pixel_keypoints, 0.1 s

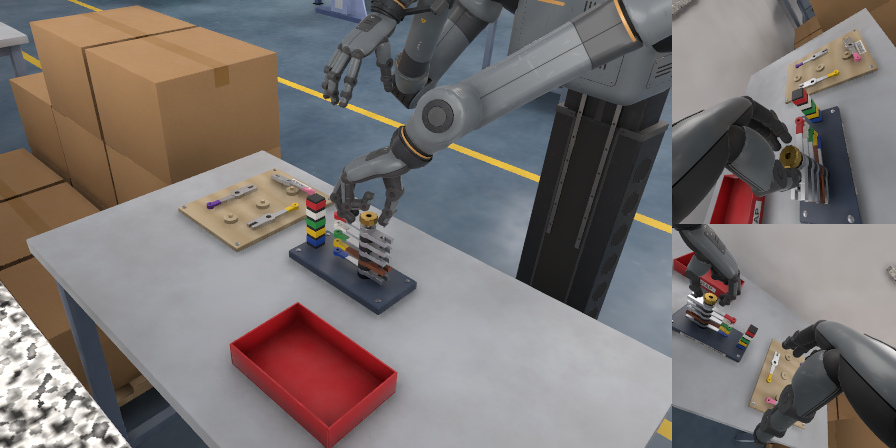R 53 -245 1050, -2 84 55, -79 32 -52, 96, tips 17 -13 122, 29 106 123, 6 107 125, -18 107 121. L 51 -16 906, -3 84 54, 94 20 -26, 34, tips 17 -21 123, 26 -72 124, 6 -72 124, -13 -41 66. Base. Camera 619, 2 -84 -55

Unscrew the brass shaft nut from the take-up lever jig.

R530202499551293499503311499t500500500 L536383501548493496515478505t500500500i500499500m500500500r500500500 B500500500
